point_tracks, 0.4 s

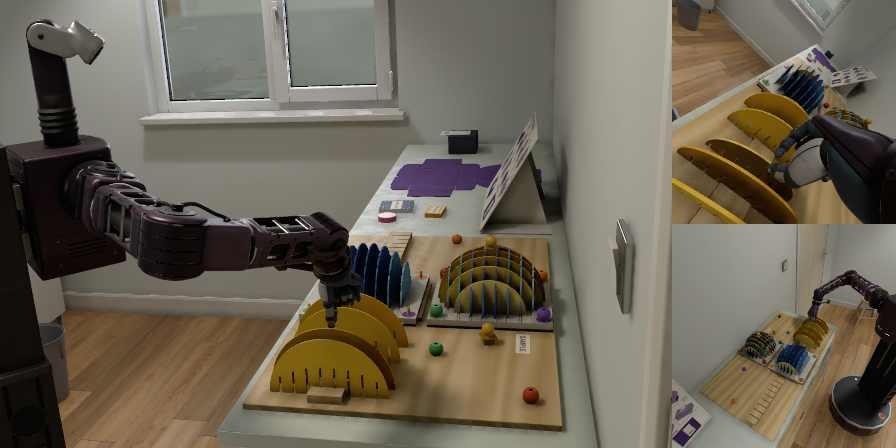R -2 165 1352, 5 97 25, 23 -26 94, 1, tips 17 29 104, 18 51 105, 5 33 54, -8 32 49, -18 32 46. Base. Camera 683, -6 -95 -30
0: (330.5, 252.0, 1.322)
1: (332.5, 320.6, 1.342)
2: (335.3, 316.1, 1.362)
3: (0.017, 0.029, 0.104)
4: (0.018, 0.051, 0.105)
5: (0.005, 0.033, 0.054)
6: (-0.008, 0.032, 0.049)
7: (-0.018, 0.032, 0.046)
base: (0.000, 0.000, 0.000)

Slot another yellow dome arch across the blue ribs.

0: (331.3, 252.1, 1.323)
1: (333.4, 320.7, 1.343)
2: (336.1, 316.2, 1.363)
3: (0.017, 0.029, 0.105)
